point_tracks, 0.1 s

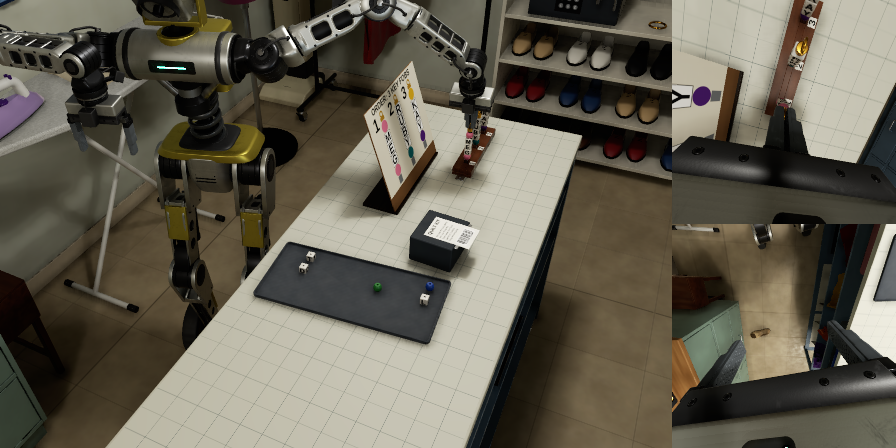R -507 -172 1450, 4 77 64, 98 9 -16, 110. L 373 -280 1802, 14 58 80, 92 22 -32, 3. Base. Camera 1113, -4 -77 -64
0: (92.7, 97.8, 1.373)
1: (80.7, 143.6, 1.461)
2: (134.7, 147.7, 1.440)
10: (471.1, 89.4, 1.706)
11: (473.9, 122.6, 1.798)
12: (465.7, 121.1, 1.806)
base: (0.000, 0.000, 0.000)

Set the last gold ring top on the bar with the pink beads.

0: (92.5, 97.6, 1.373)
1: (80.6, 143.5, 1.461)
2: (134.6, 147.6, 1.439)
10: (471.5, 89.7, 1.707)
11: (479.0, 123.7, 1.795)
12: (461.2, 120.6, 1.811)
